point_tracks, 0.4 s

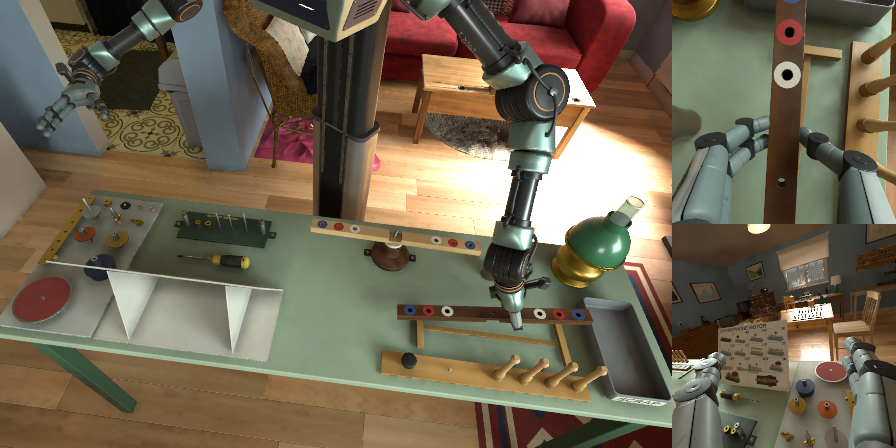R -636 -250 950, 22 80 -56, -97 24 -4, 126, tips 0 -75 146, 12 74 147, -12 74 147. L 426 217 943, 36 61 70, -3 76 -65, 26, tips 0 22 144, 12 -21 146, -12 -21 147. Base. Camera 916, 5 -64 -76
0: (80.9, 90.6, 1.018)
1: (103.3, 113.6, 0.953)
2: (43.5, 127.2, 0.947)
3: (0.000, -0.075, 0.146)
4: (0.012, 0.074, 0.147)
5: (-0.012, 0.074, 0.147)
10: (508.8, 288.0, 0.859)
11: (513.8, 321.5, 0.929)
12: (508.9, 304.2, 0.958)
13: (0.000, 0.022, 0.144)
14: (0.012, -0.021, 0.146)
15: (-0.012, -0.021, 0.147)
base: (0.000, 0.000, 0.000)

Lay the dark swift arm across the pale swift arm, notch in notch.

0: (80.5, 90.9, 1.018)
1: (103.0, 113.9, 0.953)
2: (43.2, 127.6, 0.947)
10: (481.6, 286.8, 0.806)
11: (487.4, 314.3, 0.889)
12: (481.4, 302.3, 0.908)
13: (0.000, -0.004, 0.133)
14: (0.012, 0.001, 0.138)
15: (-0.012, 0.000, 0.139)
